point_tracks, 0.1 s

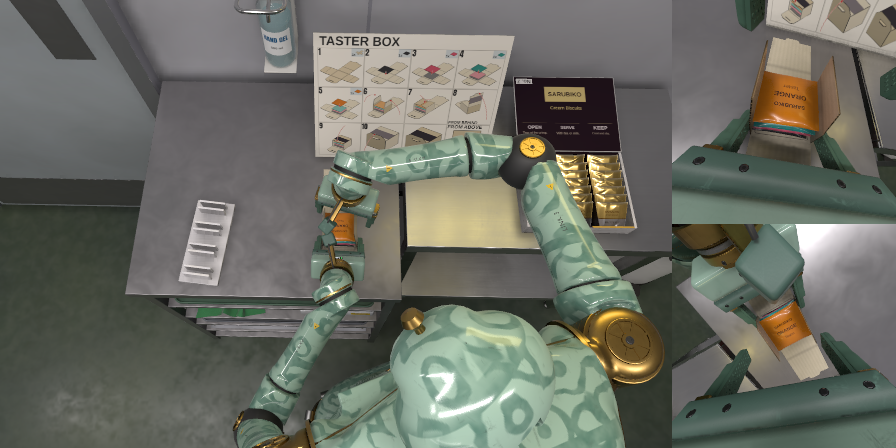R 19 -20 1050, -5 33 94, -96 -28 5, 98. L 8 43 1127, 4 -46 88, 100 6 -2, 82. Base. Camera 1934, 0 -36 -93
0: (348.1, 191.3, 0.937)
1: (370.3, 221.3, 1.047)
2: (317.4, 205.6, 1.053)
10: (336.5, 270.4, 1.021)
11: (360.9, 242.9, 1.126)
12: (316.5, 240.4, 1.128)
base: (0.000, 0.000, 0.000)

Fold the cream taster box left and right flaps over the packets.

0: (339.1, 200.6, 0.941)
1: (366.1, 217.2, 1.057)
2: (311.4, 214.7, 1.059)
10: (336.3, 270.2, 1.023)
11: (359.5, 243.1, 1.128)
12: (317.0, 240.6, 1.130)
